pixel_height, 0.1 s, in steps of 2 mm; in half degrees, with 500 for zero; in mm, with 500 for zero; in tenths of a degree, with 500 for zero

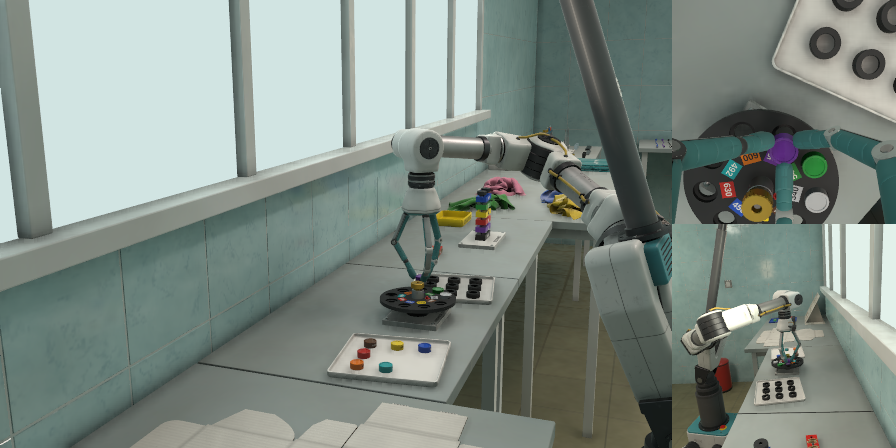R 183 460 1570, 0 100 0, 94 0 -34, 19, tips 0 -16 198, 13 8 199, -15 9 199. Base. Camera 1361, 0 21 98, 100 2 0

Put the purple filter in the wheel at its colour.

R420276449501500500485t500513495i479488491m522489491 B500500500
